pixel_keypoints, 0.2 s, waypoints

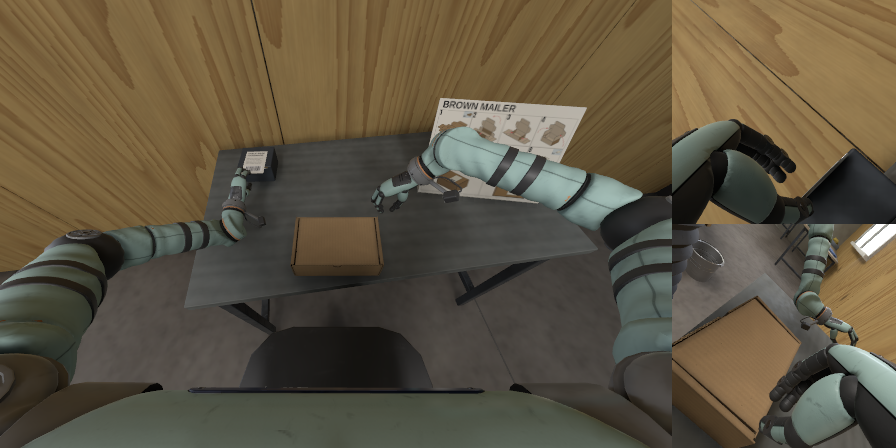R 131 -40 576, 0 55 83, -100 -2 1, 14, tips 12 26 104, 18 52 105, 3 53 105. L -290 -148 742, -2 -45 89, 1 89 45, 26, tips 13 -20 105, 17 -59 106, 3 -59 105. Base. Head 0 53. Camera 1424, 0 -55 -83

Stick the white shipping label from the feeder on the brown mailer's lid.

R560424501555476501545475501t500500500i500500500m500500500 L402444526415436519413420526t500495499i500505499m500501500 B500500500 E500500
